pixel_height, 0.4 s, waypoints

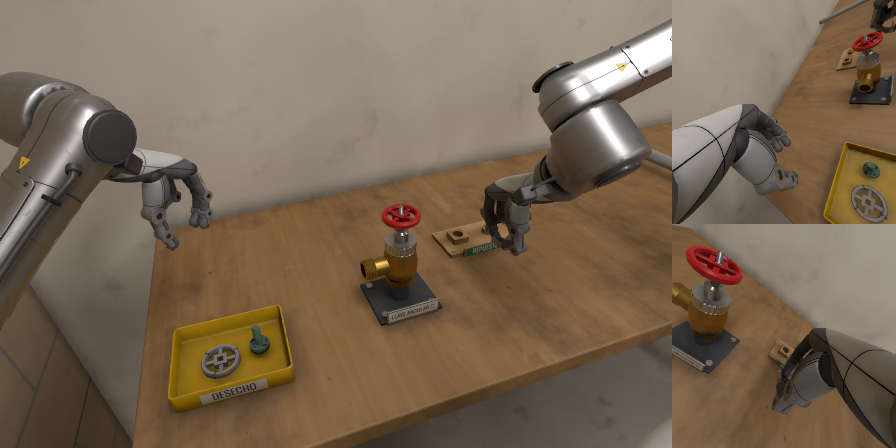R 238 410 532, 1 100 1, -29 0 96, 1, tips 18 38 122, 19 63 124, 7 47 68, -11 46 61. L -241 318 489, 0 100 0, -38 0 -93, 39, tips 14 -23 134, 25 -78 135, 7 -79 135, -11 -44 71. Base. Camera 510, -4 55 83, 100 7 0

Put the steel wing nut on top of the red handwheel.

R464202182500500500499t501508497i501492497m500501499r500501500 L185228192t500500500i500500500m500500500r500500500 B500500500
